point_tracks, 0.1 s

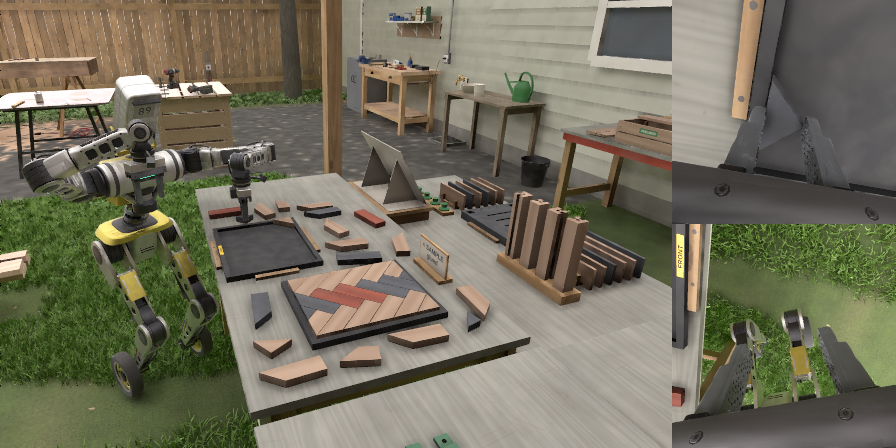R -582 -86 1451, 0 91 41, -67 31 -67, 60. L -344 -32 1737, 0 91 41, 34 39 -86, 33. Base. Camera 749, -1 -91 -41
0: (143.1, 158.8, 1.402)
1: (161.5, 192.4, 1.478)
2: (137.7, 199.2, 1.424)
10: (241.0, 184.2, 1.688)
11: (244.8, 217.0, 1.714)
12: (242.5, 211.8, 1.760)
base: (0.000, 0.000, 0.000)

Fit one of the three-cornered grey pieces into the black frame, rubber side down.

0: (143.2, 158.8, 1.402)
1: (161.6, 192.4, 1.478)
2: (137.8, 199.2, 1.424)
10: (241.3, 187.8, 1.693)
11: (244.9, 219.9, 1.724)
12: (243.1, 215.7, 1.761)
